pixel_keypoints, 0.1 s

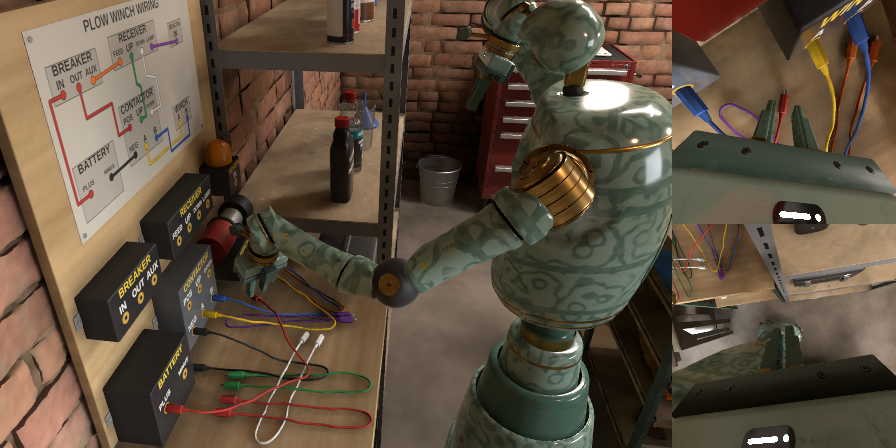R 312 -275 1226, -34 80 49, 6 -50 86, 6. L -184 149 1241, -21 67 71, 79 -31 53, 23. Base. Camera 794, 0 -87 -50

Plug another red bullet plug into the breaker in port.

R660245500635323498633316503 L425551509427593508411604508
